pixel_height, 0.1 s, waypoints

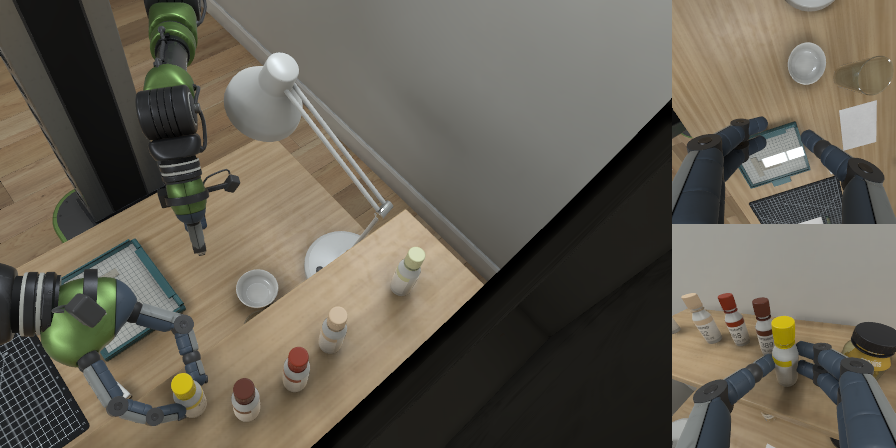R -94 532 128, 81 36 -47, -50 -3 -87, 19, tips 0 -16 144, 12 20 147, -12 20 147. L -157 797 457, 4 100 -7, 30 -8 -95, 36, tips 0 27 145, 12 -26 147, -12 -26 146. Camera 983, 9 84 53, 99 -11 0

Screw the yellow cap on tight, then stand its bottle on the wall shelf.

R182388451500500500509t500495500i500505500m500505500 L197235186500499500501t500499500i500500500m500500500
